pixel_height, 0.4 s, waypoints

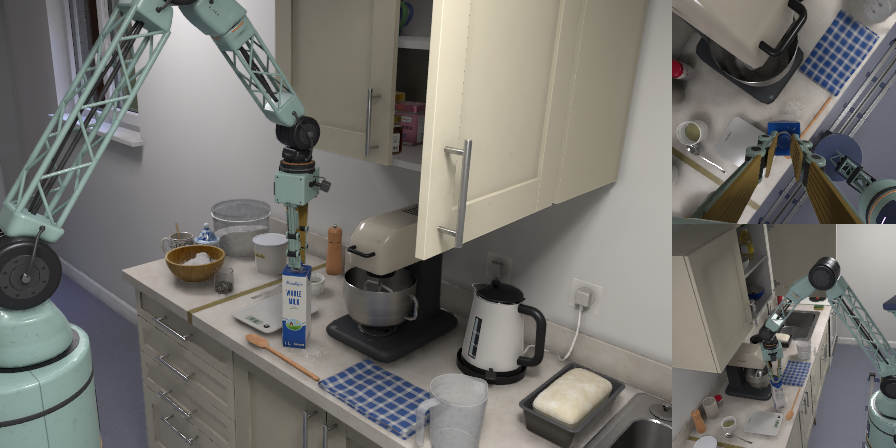R -88 616 1544, 0 100 0, -31 0 -95, 26. Base. Camera 873, 1 32 95, 100 -3 0

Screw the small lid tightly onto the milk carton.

R296259250500561500489 B500500500
